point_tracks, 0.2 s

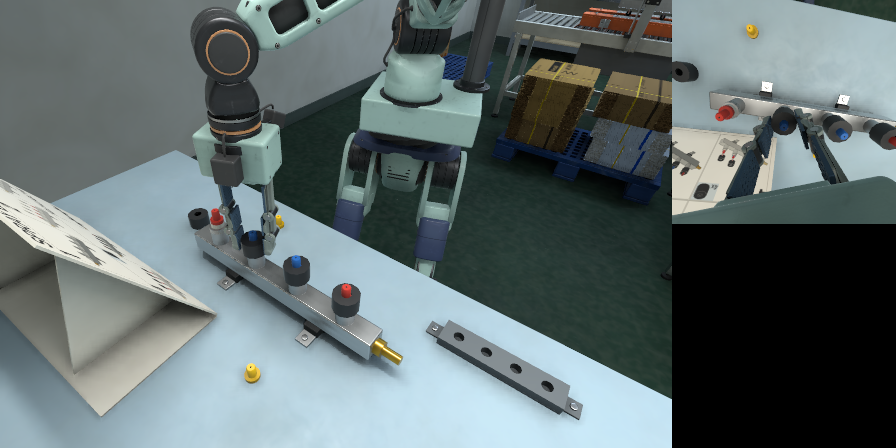R -130 22 583, -3 78 63, 98 15 -15, 39. Base. Camera 496, 3 -77 -63
0: (242.1, 170.6, 0.507)
1: (234.7, 233.8, 0.587)
2: (269.9, 239.6, 0.579)
base: (0.000, 0.000, 0.000)

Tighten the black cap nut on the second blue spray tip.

0: (239.5, 169.1, 0.508)
1: (243.6, 233.7, 0.586)
2: (255.0, 236.6, 0.582)
